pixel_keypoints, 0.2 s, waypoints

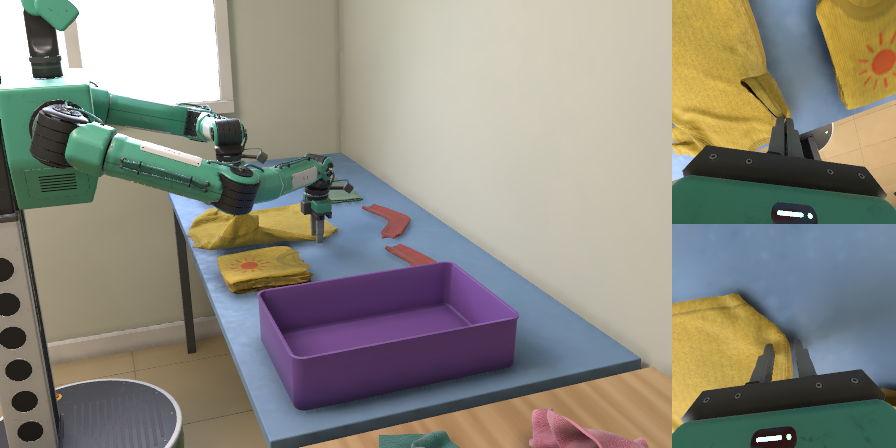R -54 35 2033, -1 92 39, 38 36 -85, 29. L -284 -46 1932, 1 94 34, -27 33 -90, 1. Base. Camera 740, -2 -94 -34

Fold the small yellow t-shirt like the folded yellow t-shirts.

R480461500 L393411500396475502397473498 B500500500
